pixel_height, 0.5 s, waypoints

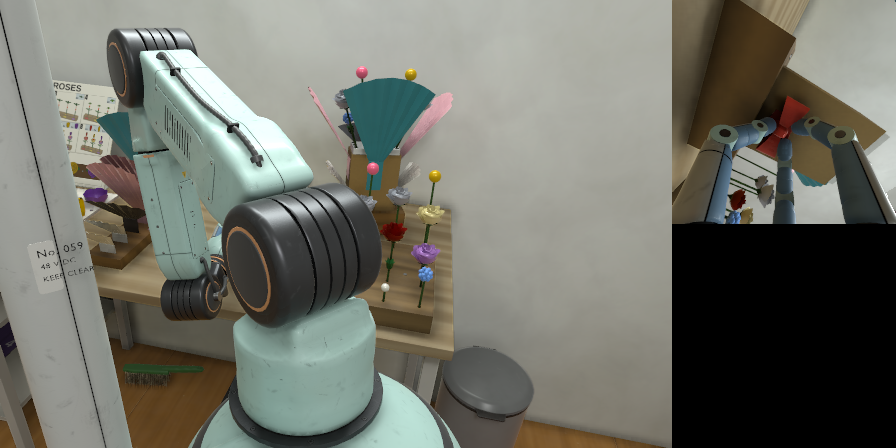R -148 511 878, 19 9 98, 2 -100 9, 21, tips 0 -19 147, 15 10 146, -15 10 146. Base. Camera 570, 3 47 88, 100 -7 0

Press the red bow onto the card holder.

R247234058502500500514t500493500i508503501m493503500 B501500500
